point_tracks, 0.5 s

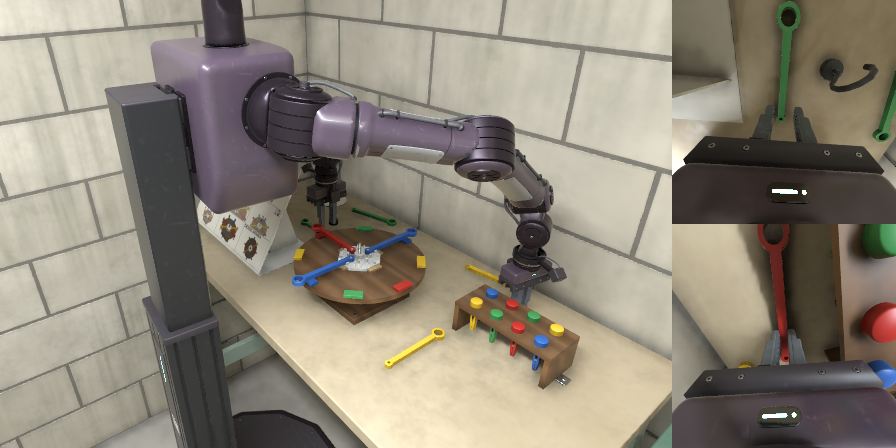R 427 194 1152, 1 88 47, -90 22 -38, 11. L -26 -9 1469, 1 88 47, 80 -29 53, 28. Base. Camera 743, -1 -88 -47
0: (526.4, 262.8, 1.096)
1: (522.5, 304.4, 1.158)
2: (512.6, 308.1, 1.146)
10: (325.4, 182.9, 1.412)
11: (332.7, 217.7, 1.481)
12: (319.8, 222.3, 1.456)
base: (0.000, 0.000, 0.000)

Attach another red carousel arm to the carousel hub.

0: (511.6, 219.1, 1.050)
1: (506.6, 265.4, 1.111)
2: (499.9, 267.8, 1.102)
10: (325.4, 182.8, 1.412)
11: (332.7, 217.6, 1.481)
12: (319.7, 222.3, 1.456)
